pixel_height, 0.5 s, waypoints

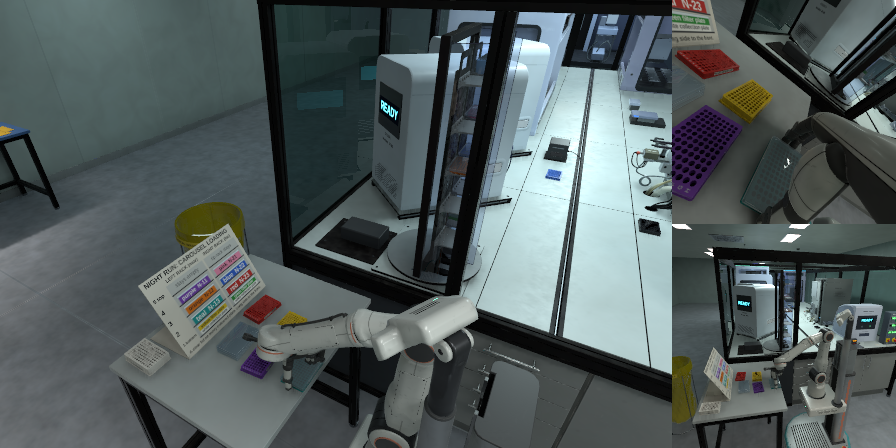R -118 1071 844, 1 100 0, 50 0 87, 126, tips 21 -8 176, 34 139 178, 10 140 178, -14 59 84, -31 57 76. Base. Camera 1094, 0 53 85, 100 1 0

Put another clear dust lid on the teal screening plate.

R320349024502499499486t500506501i499496501m500497500r500500500l501500501 B500500500
